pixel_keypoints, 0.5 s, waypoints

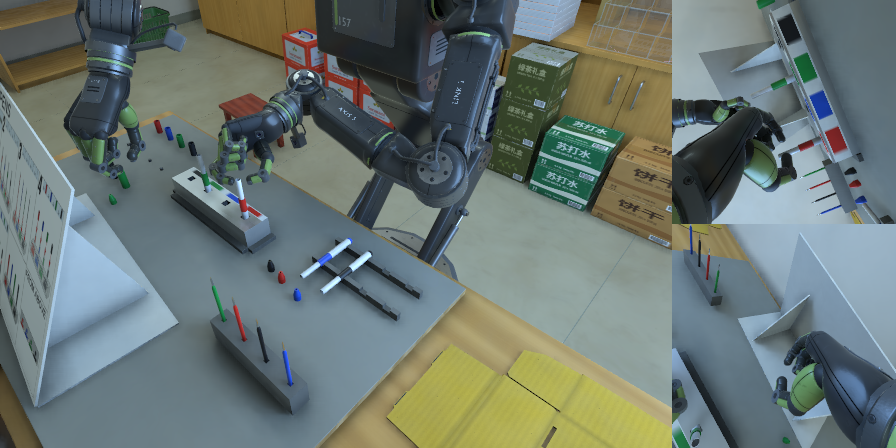R -321 -85 682, 3 75 66, -27 65 -71, 9, tips 18 30 106, 18 65 107, 6 43 74, -10 40 66, -22 39 60. L -159 -65 728, 1 86 -52, 100 -1 0, 9, tips 18 -29 107, 19 -62 108, 7 -44 68, -10 -41 60, -22 -40 54. Base. Camera 1361, -3 -75 -66

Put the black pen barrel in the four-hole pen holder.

R251297528283396526281413522t500500500i500500500m500500500r500500499l501500500 L425321380429433443410433457t500499500i499497500m500500506r500500504l501501506 B500500500
